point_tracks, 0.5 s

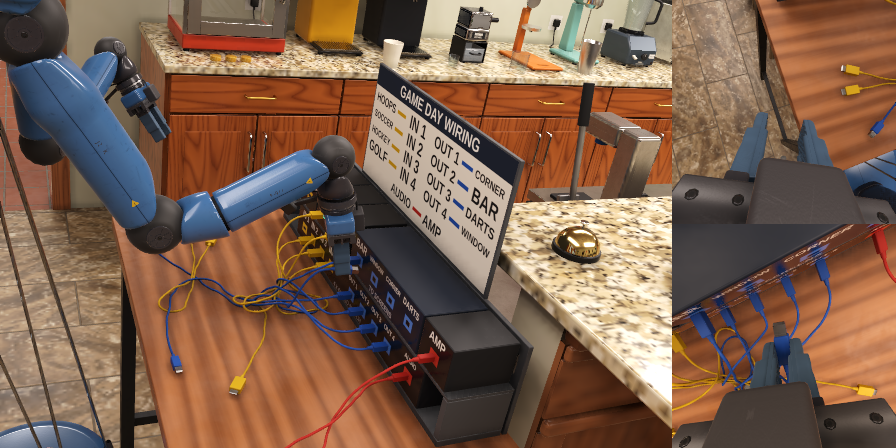R 11 77 1377, 7 86 51, 11 50 -86, 14. L -433 -225 1825, 47 82 32, -10 41 -91, 34. Base. Camera 1662, 14 -89 -44
0: (336.6, 208.2, 1.316)
1: (339.8, 259.0, 1.391)
2: (341.9, 268.9, 1.362)
10: (133.6, 89.8, 1.786)
11: (157.1, 135.6, 1.800)
12: (163.9, 129.2, 1.849)
base: (0.000, 0.000, 0.000)

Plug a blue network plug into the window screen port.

0: (349.5, 220.2, 1.346)
1: (351.7, 270.7, 1.417)
2: (355.5, 276.2, 1.401)
10: (133.5, 89.8, 1.786)
11: (157.0, 135.6, 1.800)
12: (163.8, 129.1, 1.849)
